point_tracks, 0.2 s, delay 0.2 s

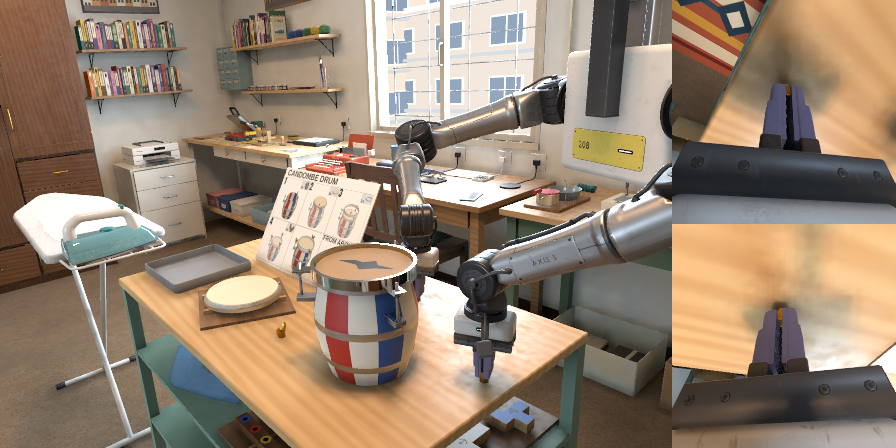R 194 157 1198, 7 96 29, -89 -7 45, 3. L 259 250 876, 7 95 29, -89 -7 45, 3. Base. Camera 536, -7 -96 -29
0: (415.0, 241.3, 1.164)
1: (420.8, 289.3, 1.193)
2: (411.5, 288.1, 1.203)
10: (484.4, 303.5, 0.841)
11: (476.6, 364.5, 0.881)
12: (490.1, 367.1, 0.871)
base: (0.000, 0.000, 0.000)

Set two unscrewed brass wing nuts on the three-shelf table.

0: (415.1, 241.9, 1.164)
1: (425.9, 290.6, 1.188)
2: (406.6, 288.0, 1.209)
10: (484.5, 303.3, 0.841)
11: (469.4, 362.9, 0.887)
12: (497.5, 368.5, 0.865)
